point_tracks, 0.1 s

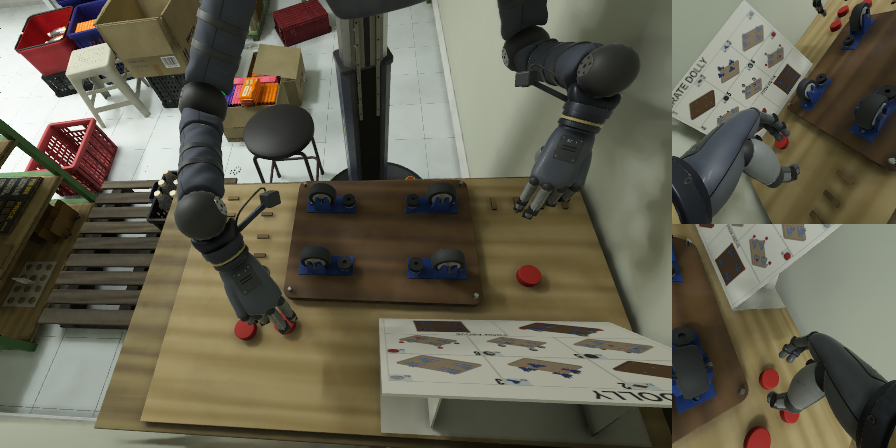R -107 148 627, 11 50 86, 56 68 -47, 57, tips 15 11 124, 24 82 126, 6 83 125, -10 40 66, -22 39 60. L 357 -51 632, 10 50 86, 48 -78 40, 46, tips 16 -16 124, 24 -77 126, 6 -78 126, -10 -40 66, -21 -39 60. Camera 1548, -11 -50 -86
0: (256.5, 280.3, 0.524)
1: (267.0, 287.2, 0.645)
2: (287.0, 320.3, 0.609)
3: (0.015, 0.011, 0.124)
4: (0.024, 0.082, 0.126)
5: (0.006, 0.083, 0.125)
6: (-0.010, 0.040, 0.066)
7: (-0.022, 0.039, 0.060)
10: (556.7, 151.3, 0.529)
11: (531.6, 182.1, 0.645)
12: (522.6, 209.0, 0.619)
13: (0.016, -0.016, 0.124)
14: (0.024, -0.077, 0.126)
15: (0.006, -0.078, 0.126)
16: (-0.010, -0.040, 0.066)
17: (-0.021, -0.039, 0.060)

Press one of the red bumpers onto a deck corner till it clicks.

0: (260.2, 294.8, 0.546)
1: (269.9, 298.9, 0.667)
2: (287.7, 332.5, 0.630)
7: (-0.021, 0.039, 0.060)
10: (556.6, 151.2, 0.529)
11: (531.5, 182.1, 0.645)
12: (522.5, 209.0, 0.619)
14: (0.025, -0.078, 0.125)
16: (-0.010, -0.041, 0.066)
